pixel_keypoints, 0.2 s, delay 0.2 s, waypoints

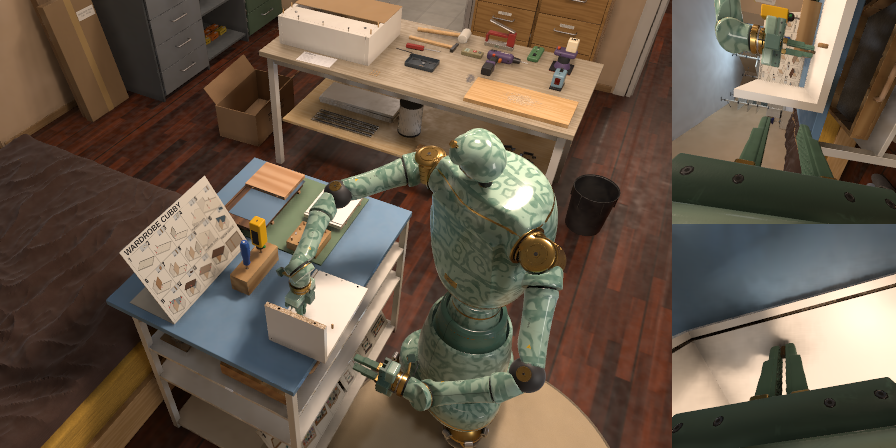R -112 284 1918, -1 73 69, 48 -60 64, 6. L 65 407 1731, -88 -35 32, -5 74 67, 34. Base. Camera 1562, 0 -72 -69

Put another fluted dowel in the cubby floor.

R462594502460637499468624504 L558732500520714500522698500 B500500500
